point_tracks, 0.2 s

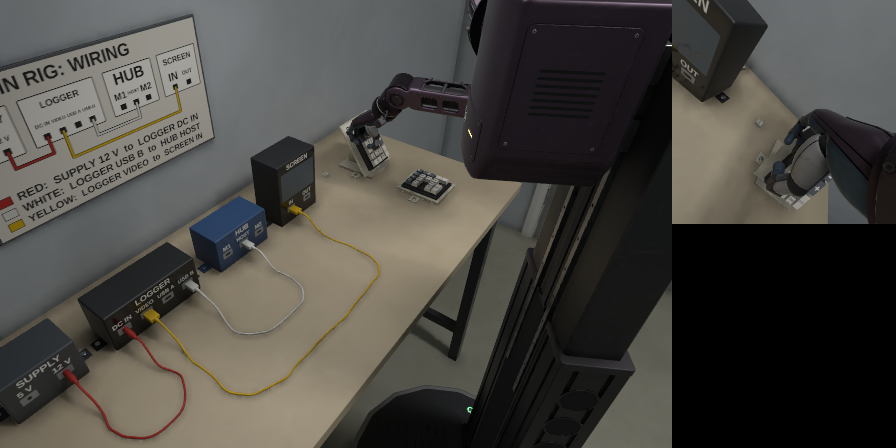R 72 -202 1226, 4 74 67, -80 -37 47, 15, tips 14 20 90, 14 59 92, 5 37 62, -8 34 56, -18 33 50. Base. Camera 730, 0 -78 -63
0: (362.4, 104.0, 1.146)
1: (368.1, 147.9, 1.218)
2: (356.9, 143.9, 1.235)
3: (0.014, 0.020, 0.090)
4: (0.014, 0.059, 0.092)
5: (0.005, 0.037, 0.062)
6: (-0.008, 0.034, 0.056)
7: (-0.018, 0.033, 0.050)
base: (0.000, 0.000, 0.000)

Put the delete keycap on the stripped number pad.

0: (337.4, 102.9, 1.154)
1: (346.9, 144.8, 1.231)
2: (336.1, 140.7, 1.248)
6: (-0.008, 0.034, 0.055)
